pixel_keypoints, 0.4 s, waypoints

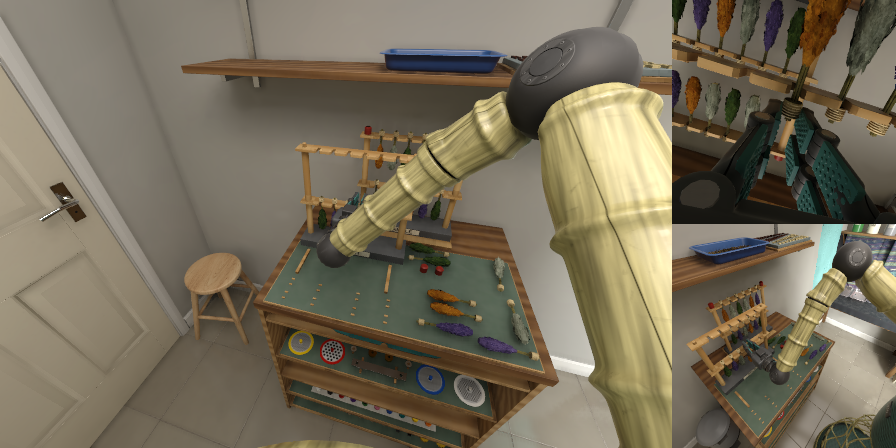R 74 -67 807, 34 -57 75, -94 -20 27, 16. Camera 647, 0 -80 -60

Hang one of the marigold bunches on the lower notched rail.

R513494521528464520520462517
